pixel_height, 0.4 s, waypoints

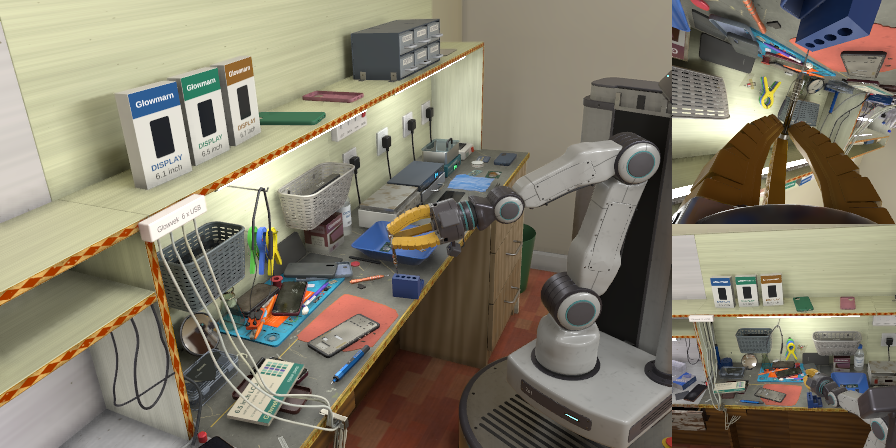R 75 542 1149, -98 21 -5, 15 49 -86, 8. Camera 682, -3 40 92, 100 8 0

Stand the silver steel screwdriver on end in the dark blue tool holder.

R391245118500500500499
